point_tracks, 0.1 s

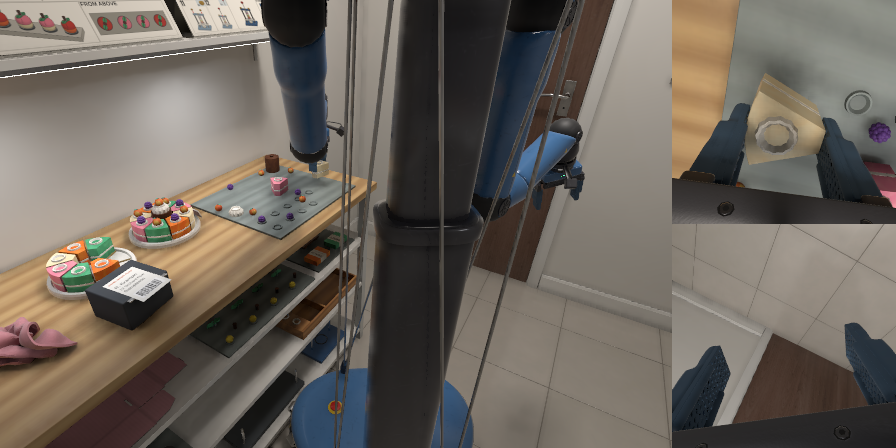R 629 -71 1126, 28 69 67, -96 26 13, 94. L -64 -208 1382, 0 84 54, -46 48 -75, 54. Base. Camera 603, 0 -86 -51
0: (558.9, 165.1, 1.046)
1: (575.3, 192.8, 1.119)
2: (534.2, 203.4, 1.134)
10: (315.7, 130.7, 1.318)
11: (311.3, 167.8, 1.354)
12: (321.9, 160.0, 1.410)
base: (0.000, 0.000, 0.000)

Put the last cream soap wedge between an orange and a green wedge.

0: (559.0, 165.0, 1.045)
1: (575.4, 192.7, 1.117)
2: (534.3, 203.3, 1.133)
10: (306.6, 126.7, 1.274)
11: (302.5, 164.2, 1.320)
12: (313.3, 156.8, 1.367)
